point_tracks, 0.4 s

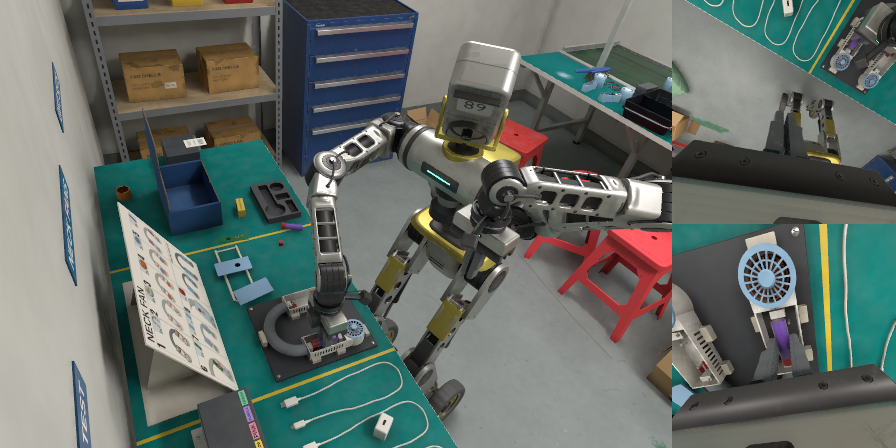R -27 271 1135, -8 76 65, 44 61 -66, 17. L 260 89 929, -8 75 65, -64 -54 55, 4. Base. Camera 983, 8 -76 -65
0: (327.2, 304.7, 1.057)
1: (320.4, 331.4, 1.147)
2: (326.9, 343.4, 1.123)
10: (486.4, 222.1, 0.850)
11: (463.9, 265.2, 0.935)
12: (473.7, 272.5, 0.922)
base: (0.000, 0.000, 0.000)

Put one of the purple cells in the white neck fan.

0: (326.8, 309.6, 1.067)
1: (320.9, 336.7, 1.155)
2: (326.0, 346.2, 1.136)
10: (486.1, 222.4, 0.850)
11: (463.1, 265.1, 0.936)
12: (474.1, 273.3, 0.921)
